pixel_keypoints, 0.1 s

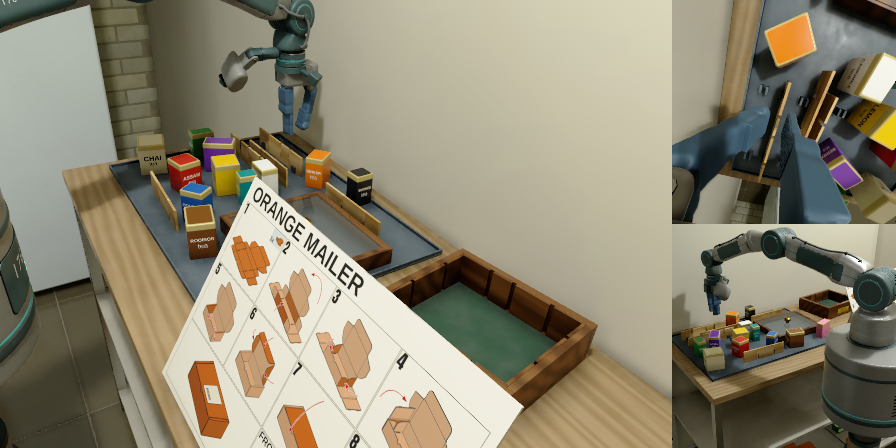R -105 -221 1248, -5 86 51, -84 24 -49, 20. Base. Camera 565, 4 -86 -51

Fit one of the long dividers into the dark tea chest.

R454290506 B500500500
